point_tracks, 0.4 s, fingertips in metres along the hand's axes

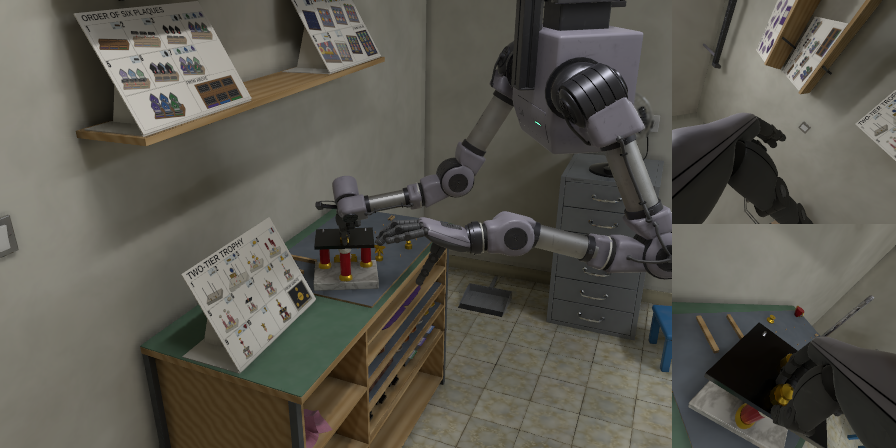R 26 46 1970, 4 93 37, 4 -38 93, 23, tips 12 27 124, 22 65 125, 5 64 124, -11 40 63, -27 38 56. L 132 71 1250, -72 66 20, 68 72 10, 96, tips 15 12 123, 26 -105 124, 5 -106 125, -16 -106 122, -40 -102 103. Base. Camera 975, -4 -92 -38
0: (341.6, 201.9, 1.925)
1: (342.9, 240.1, 1.950)
2: (343.3, 234.7, 1.990)
3 thumb: (0.012, 0.027, 0.124)
4 index: (0.022, 0.065, 0.125)
5 middle: (0.005, 0.064, 0.124)
6 ring: (-0.011, 0.040, 0.063)
7 little: (-0.027, 0.038, 0.056)
10: (445.7, 218.8, 1.226)
11: (419.6, 278.6, 1.256)
12: (380.8, 237.4, 1.245)
13 thumb: (0.015, 0.012, 0.123)
14 index: (0.026, -0.105, 0.124)
15 middle: (0.005, -0.106, 0.125)
16 ring: (-0.016, -0.106, 0.122)
17 little: (-0.040, -0.102, 0.103)
base: (0.000, 0.000, 0.000)

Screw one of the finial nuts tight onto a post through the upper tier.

0: (341.4, 201.7, 1.924)
1: (348.3, 238.7, 1.956)
2: (337.7, 235.7, 1.983)
3 thumb: (0.015, 0.027, 0.124)
4 index: (0.022, 0.062, 0.126)
5 middle: (0.005, 0.068, 0.125)
6 ring: (-0.011, 0.040, 0.067)
7 little: (-0.027, 0.038, 0.059)
10: (445.4, 218.7, 1.226)
11: (419.3, 278.5, 1.257)
12: (380.5, 237.2, 1.245)
